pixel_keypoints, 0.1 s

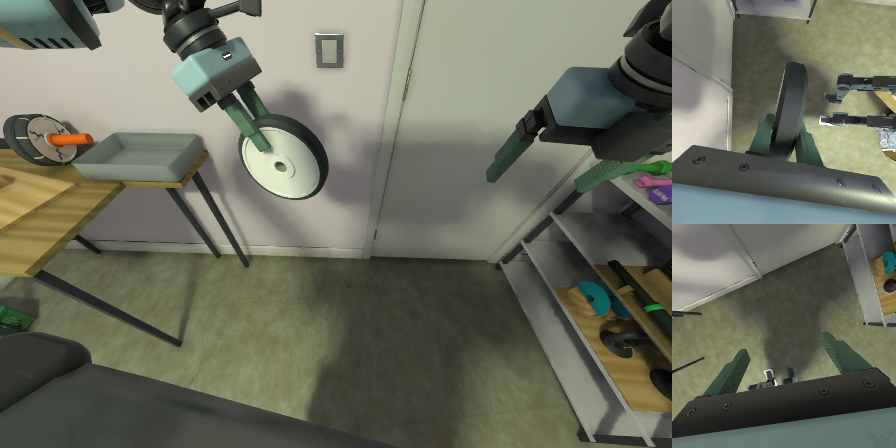R 268 -63 294, 5 44 89, 98 14 -13, 100. L -112 -141 362, 45 66 60, -24 73 -64, 28. Base. Head 12 49. Camera 1160, 0 -66 -75

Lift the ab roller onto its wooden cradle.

R810293501 L372245500427373525433365476 B500511500 E499500
